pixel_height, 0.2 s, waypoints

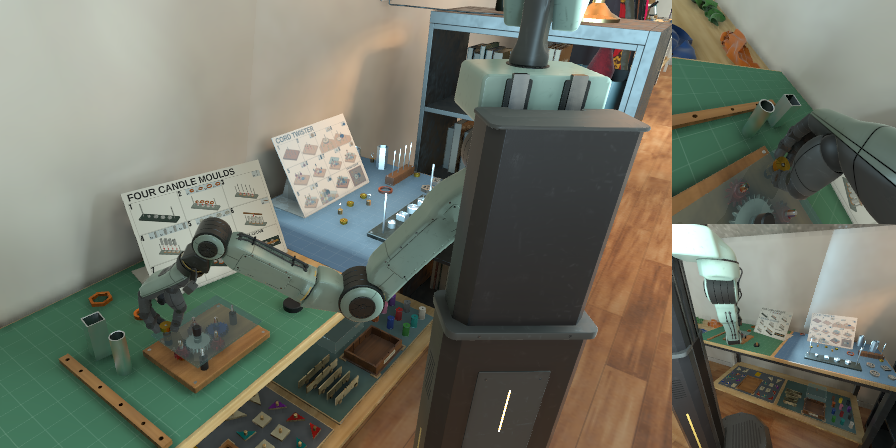R -364 745 880, 0 100 0, -99 0 16, 16, tips 19 38 148, 30 74 150, 7 74 149, -13 52 67. Base. Camera 821, 1 47 88, 100 -3 0

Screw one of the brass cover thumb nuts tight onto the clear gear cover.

R165324076500536500485t504527490i498486495m500488495r500500500 B500500500
